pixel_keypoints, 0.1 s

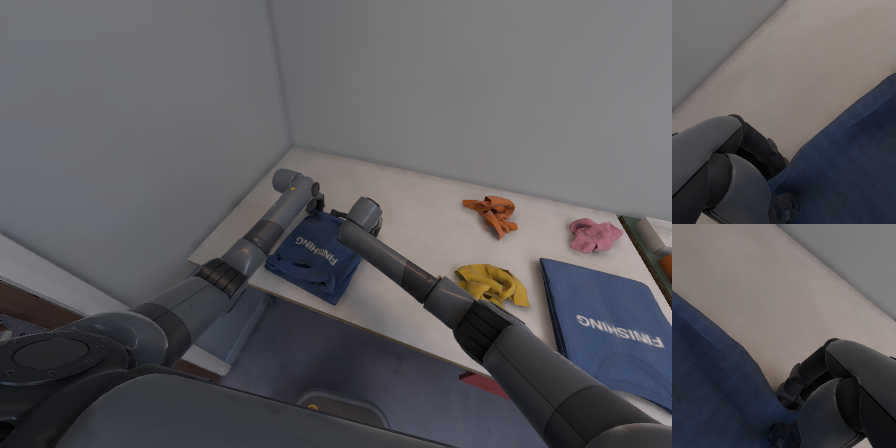R 98 45 798, -5 72 69, 46 -59 66, 7, tips 16 36 121, 25 60 124, 6 61 123, -13 57 121. L -80 -35 868, -4 73 68, -53 56 -63, 4, tips 18 -41 121, 25 -62 124, 6 -61 124, -13 -56 121. Base. Head 11 49. Camera 1451, 0 -66 -75

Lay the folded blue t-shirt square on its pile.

R532480503526522507528516498t505532484i498478491m500489496r500497500 L477447503477488507479484499t503472486i498524490m500512495r500502500
